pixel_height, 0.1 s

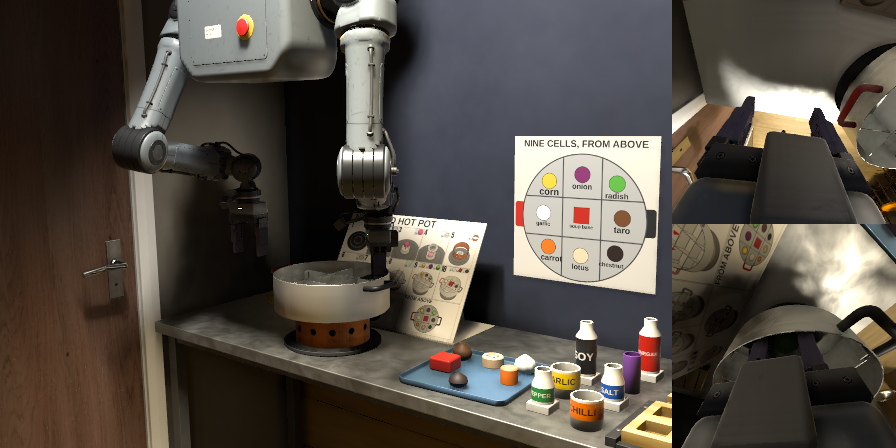R 89 390 1712, 0 100 0, 5 0 -100, 38. L -228 342 1880, 0 100 0, 74 0 -67, 80. Base. Camera 540, 0 15 99, 100 3 0

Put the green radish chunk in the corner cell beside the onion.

R378281143500500500494 L249248197
